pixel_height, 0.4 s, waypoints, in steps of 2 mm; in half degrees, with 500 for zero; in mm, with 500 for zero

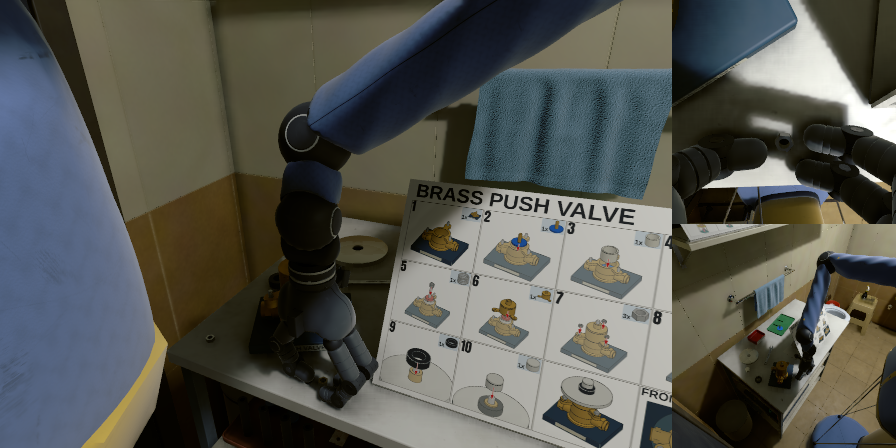R -42 473 475, 0 100 -1, 84 0 -54, 24, tips 0 -24 159, 15 24 160, -15 20 160. Camera 1276, -2 42 91, 100 4 0

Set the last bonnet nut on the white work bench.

R319376409500500500493t500504499i500499499m500500500
